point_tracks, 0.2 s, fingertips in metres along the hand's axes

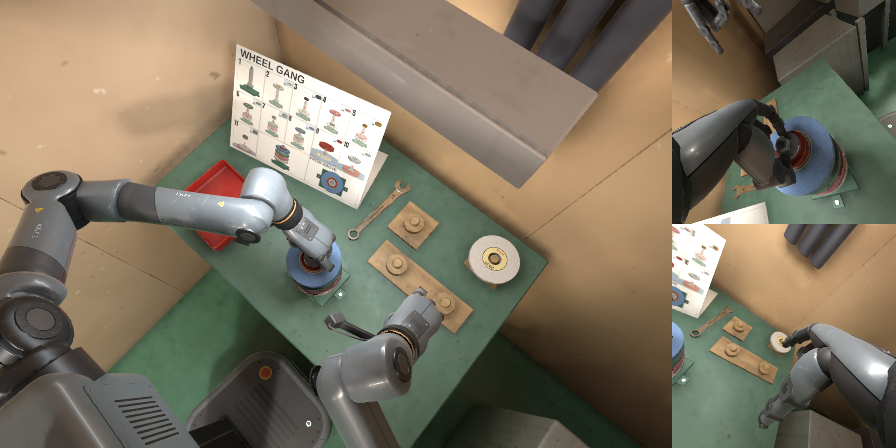R 123 171 749, 2 33 94, 72 -66 21, 71, tips 17 -13 122, 29 105 124, 6 44 75, -13 40 66. L -50 67 922, 0 32 95, -86 -48 16, 14, tips 17 -26 107, 26 -69 109, 6 -43 70, -13 -41 61. Base. Camera 1076, -2 -34 -94
0: (414.4, 309.5, 0.636)
1: (386.1, 336.8, 0.739)
2: (421.1, 300.8, 0.759)
3 thumb: (0.017, -0.013, 0.122)
4 index: (0.029, 0.105, 0.124)
5 middle: (0.006, 0.044, 0.075)
6 ring: (-0.013, 0.040, 0.066)
10: (308.9, 238.0, 0.809)
11: (305.7, 249.7, 0.925)
12: (318.9, 257.2, 0.920)
13 thumb: (0.017, -0.026, 0.107)
14 index: (0.026, -0.069, 0.109)
15 middle: (0.006, -0.043, 0.070)
16 ring: (-0.013, -0.041, 0.061)
base: (0.000, 0.000, 0.000)

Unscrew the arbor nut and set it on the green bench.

0: (414.6, 309.3, 0.636)
1: (386.3, 336.7, 0.740)
2: (421.2, 300.8, 0.759)
4 index: (0.029, 0.105, 0.123)
10: (309.6, 237.7, 0.807)
11: (309.7, 247.6, 0.925)
12: (317.4, 260.6, 0.915)
13 thumb: (0.018, -0.025, 0.108)
14 index: (0.026, -0.068, 0.110)
15 middle: (0.006, -0.043, 0.075)
16 ring: (-0.013, -0.041, 0.065)
